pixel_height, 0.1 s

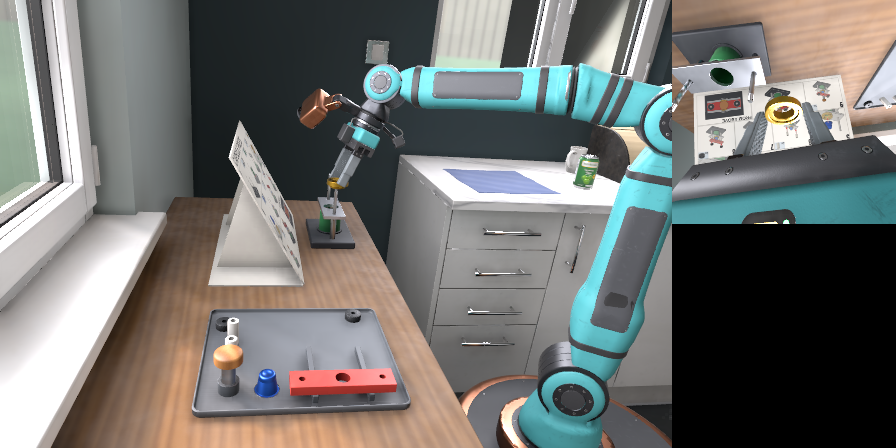R 30 285 1075, -39 91 -12, 27 -1 -96, 49. Camera 473, 3 35 94, 100 -8 0

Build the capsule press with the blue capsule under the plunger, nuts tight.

R336164200501510500490
